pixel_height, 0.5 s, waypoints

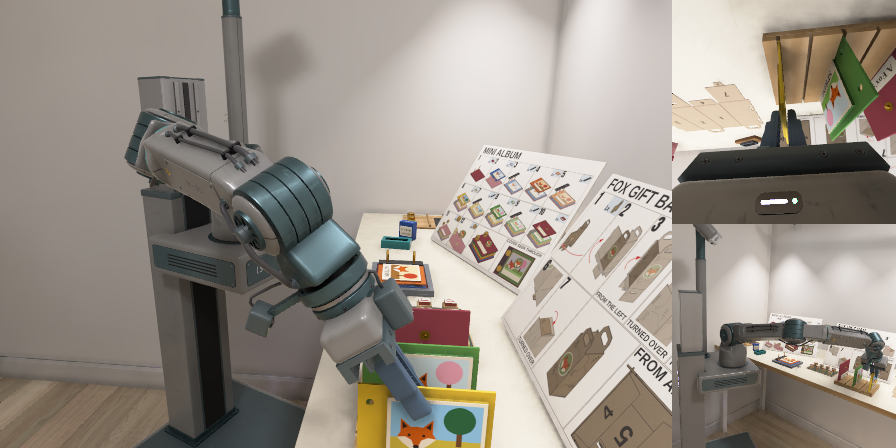R 75 271 369, 55 83 -5, 11 -1 99, 10. Base. Camera 370, 0 26 97, 100 0 0

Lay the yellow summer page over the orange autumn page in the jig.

R415381117500500500491 B500500500
